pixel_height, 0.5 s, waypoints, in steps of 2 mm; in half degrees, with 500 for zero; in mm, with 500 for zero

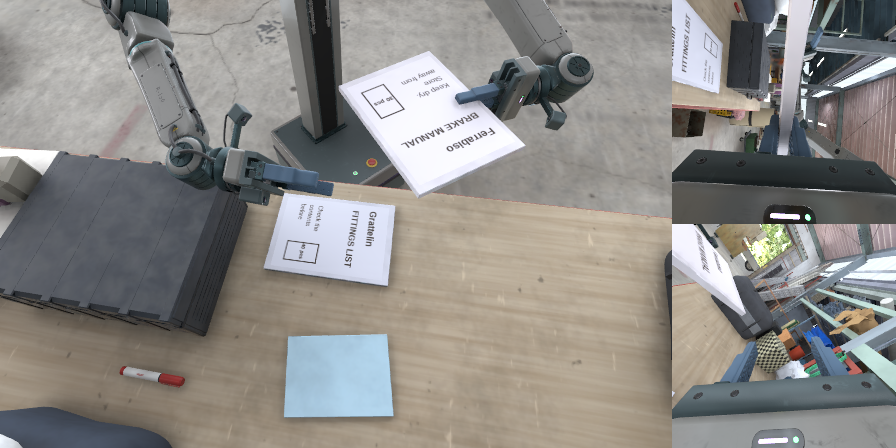R -47 402 275, 96 -9 -28, -20 -90 -40, 70. L 212 462 490, -97 0 -25, -1 -100 1, 12. Camera 1433, -4 89 46, 100 5 0

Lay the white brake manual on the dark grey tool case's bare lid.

R337164473467426512500 L461101486501500502488
